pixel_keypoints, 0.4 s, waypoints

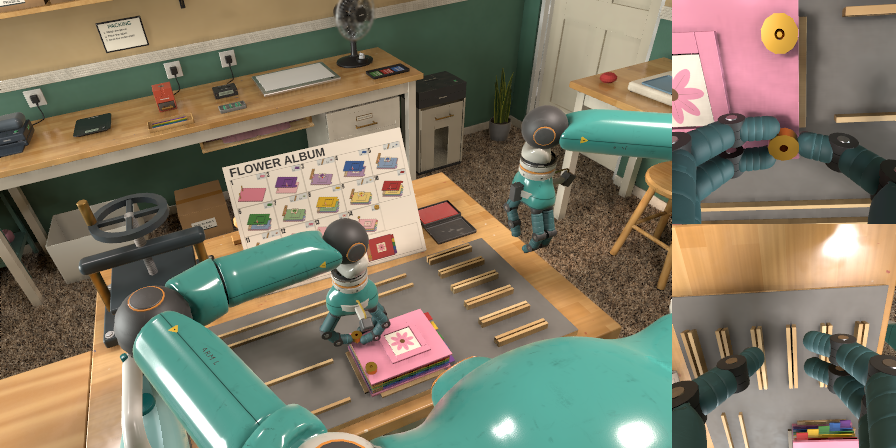R 369 26 941, 9 80 59, 34 54 -77, 30, tips 0 -24 145, 12 23 146, -12 23 147. L 39 214 887, 10 80 59, -96 23 -14, 11, tips 0 17 130, 12 -11 131, -12 -13 130. Base. Camera 1638, -10 -80 -59

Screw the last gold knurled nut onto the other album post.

R695441500677507502695530498t500500500i500500500m500500500 L515603501513674502527669501t500497499i500501499m500502499 B500500500
